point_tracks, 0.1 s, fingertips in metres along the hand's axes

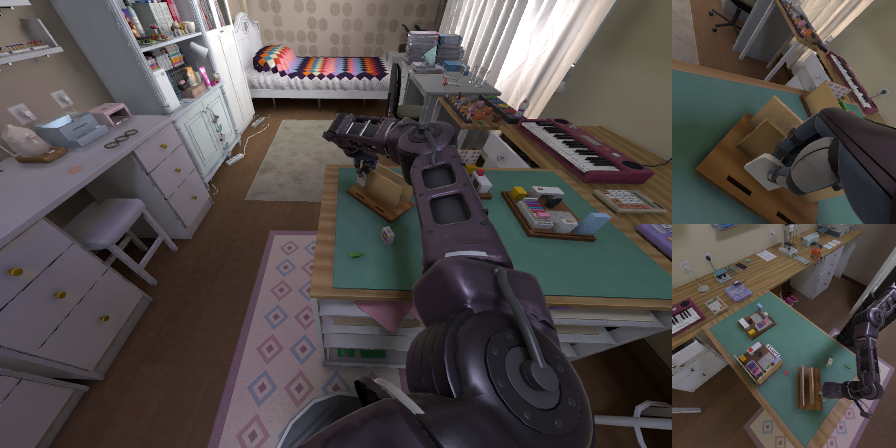R 87 -168 739, 2 69 73, 77 -47 43, 1, tips 13 32 104, 20 46 106, 5 45 106, -8 35 48, -18 34 43. Base. Head -38 46. Camera 536, 0 -69 -72
0: (364.1, 137.0, 0.652)
1: (359.0, 173.3, 0.735)
2: (363.6, 171.0, 0.744)
3 thumb: (0.013, 0.032, 0.104)
4 index: (0.020, 0.046, 0.106)
5 middle: (0.005, 0.045, 0.106)
6 ring: (-0.008, 0.035, 0.048)
7 little: (-0.018, 0.034, 0.043)
base: (0.000, 0.000, 0.000)
head: (-0.665, 0.804)

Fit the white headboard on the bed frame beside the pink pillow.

0: (364.4, 134.0, 0.646)
1: (359.4, 170.9, 0.728)
2: (363.8, 168.7, 0.737)
3 thumb: (0.013, 0.046, 0.099)
4 index: (0.018, 0.039, 0.103)
5 middle: (0.005, 0.037, 0.102)
7 little: (-0.018, 0.035, 0.042)
